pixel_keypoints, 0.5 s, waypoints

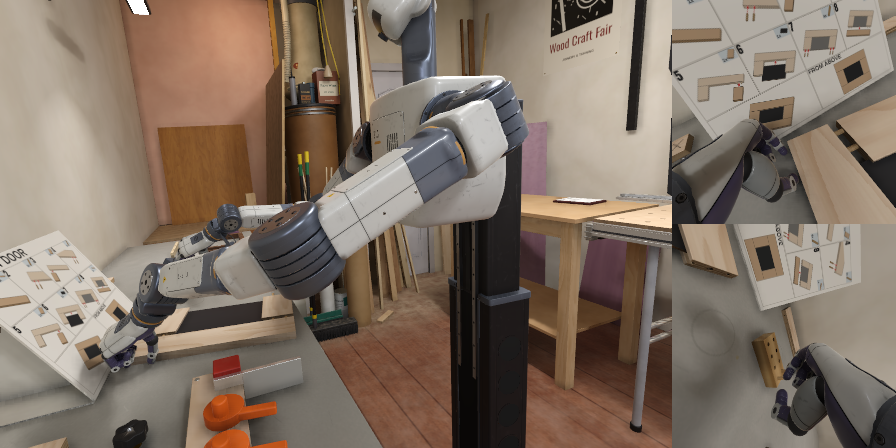R -479 144 1123, -32 74 59, -83 8 -55, 7, tips 18 31 106, 18 62 108, 7 44 74, -10 40 66, -21 39 60. L -407 280 700, 0 87 50, 98 -11 18, 18, tips 15 -24 124, 15 -70 125, 6 -43 74, -10 -40 66, -22 -39 60. Base. Camera 386, -8 -98 -18

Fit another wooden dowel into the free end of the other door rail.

R336546512335568525329569529t500500500i500500500m500500500r500499499l501500500 L284638500314699501291704499t500500500i500500500m500500500r500501500l501500499 B500500500
